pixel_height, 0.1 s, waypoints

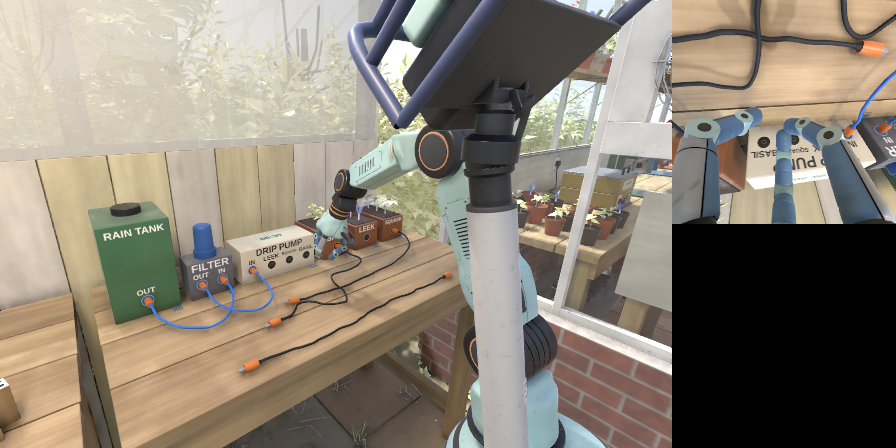R -43 425 971, -34 92 20, -93 -31 -20, 19, tips 0 -36 147, 7 4 147, -8 4 147. Base. Camera 527, 0 32 95, 100 -1 0

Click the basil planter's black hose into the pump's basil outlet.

R304265099452539508499t500500500i500500500m501500500 B500500500
